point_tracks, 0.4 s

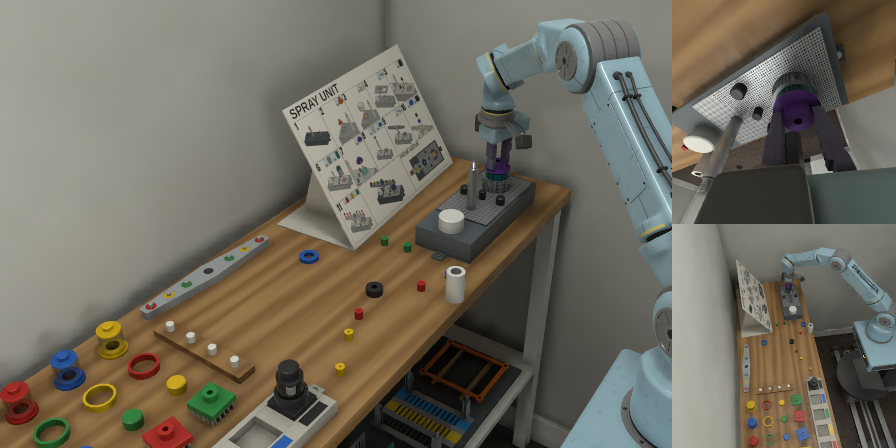R 317 -125 1488, 4 84 54, 81 -35 47, 28. Base. Camera 807, -4 -85 -53
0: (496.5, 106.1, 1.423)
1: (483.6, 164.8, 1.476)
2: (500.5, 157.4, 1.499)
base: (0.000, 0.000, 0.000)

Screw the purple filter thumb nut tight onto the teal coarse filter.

0: (493.8, 102.2, 1.432)
1: (485.6, 156.4, 1.500)
2: (495.6, 157.3, 1.495)
